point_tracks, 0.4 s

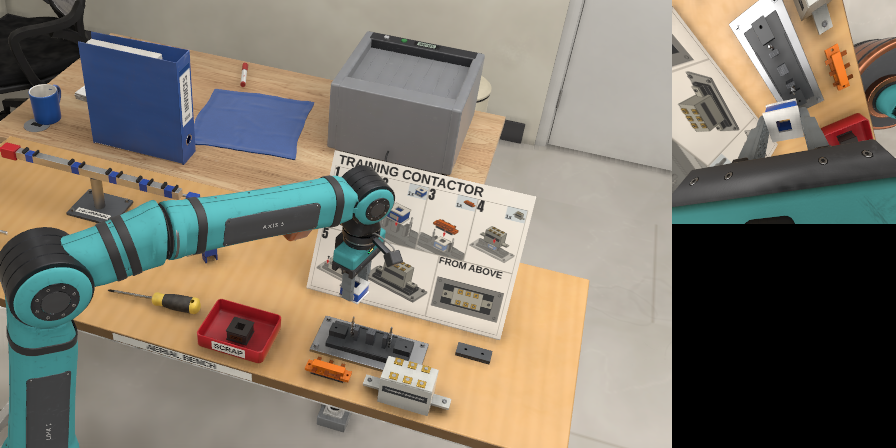R 37 121 1597, -6 77 64, -56 50 -66, 42. Camera 1230, 6 -78 -63
0: (359.3, 238.6, 1.521)
1: (362.9, 276.9, 1.618)
2: (345.5, 294.5, 1.577)

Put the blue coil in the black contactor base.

0: (377.4, 273.4, 1.527)
1: (375.8, 310.2, 1.622)
2: (368.4, 328.1, 1.583)
